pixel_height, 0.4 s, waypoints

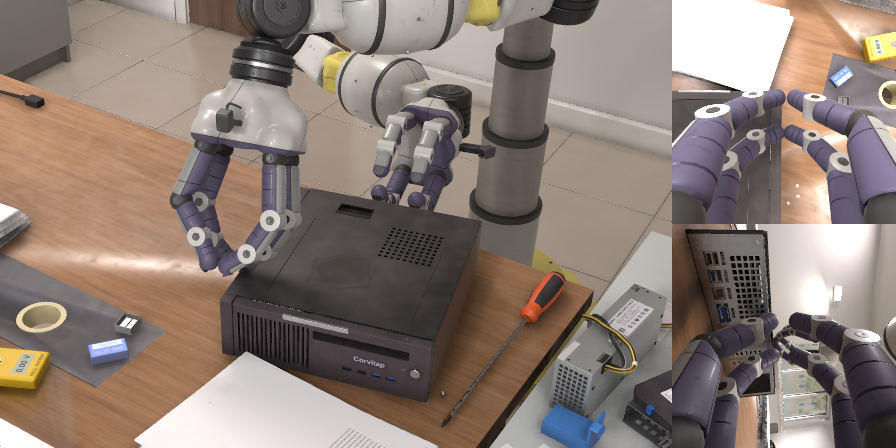R 117 820 1368, -32 -11 -94, 4 -99 11, 14, tips 30 -20 234, 29 20 234, -29 20 234, -29 -19 235. L -126 801 1132, -16 87 -47, -95 0 32, 1, tips 30 16 232, 29 -11 233, -29 -11 231, -29 12 232. Camera 930, 1 55 84, 100 -2 0

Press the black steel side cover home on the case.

R399182110500500500501t500500500i500500500m500500500r500500500 L228258128500500500499t500481491i500526486m500522487r500475486
